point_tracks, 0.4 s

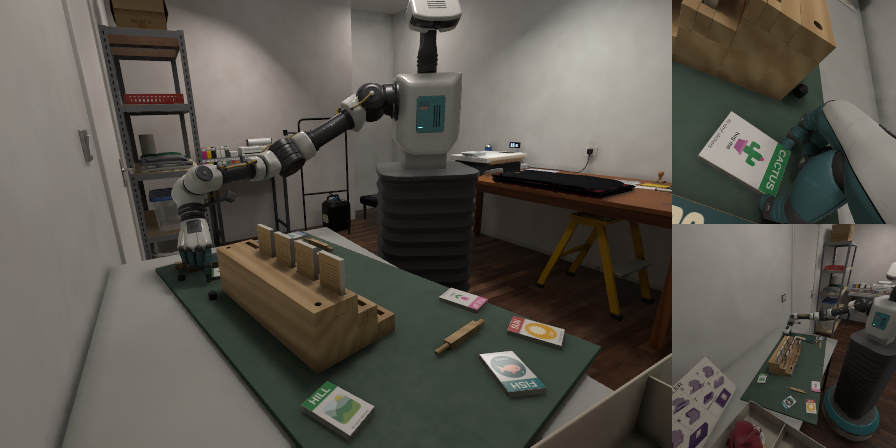R -325 123 891, 7 95 29, 34 25 -91, 34, tips 15 12 124, 15 77 125, 6 43 69, -10 40 61, -21 40 56. Base. Camera 387, -4 -96 -29
0: (198.9, 226.3, 0.857)
1: (207.4, 267.2, 0.916)
2: (207.7, 275.1, 0.867)
3: (0.015, 0.012, 0.124)
4: (0.015, 0.077, 0.125)
5: (0.006, 0.043, 0.069)
6: (-0.010, 0.040, 0.061)
7: (-0.021, 0.040, 0.056)
base: (0.000, 0.000, 0.000)

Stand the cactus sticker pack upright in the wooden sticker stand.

0: (197.1, 215.0, 0.846)
1: (205.9, 258.1, 0.898)
2: (206.1, 263.4, 0.863)
3: (0.015, 0.027, 0.122)
4: (0.016, 0.062, 0.123)
5: (0.006, 0.043, 0.065)
6: (-0.009, 0.041, 0.058)
7: (-0.021, 0.041, 0.053)
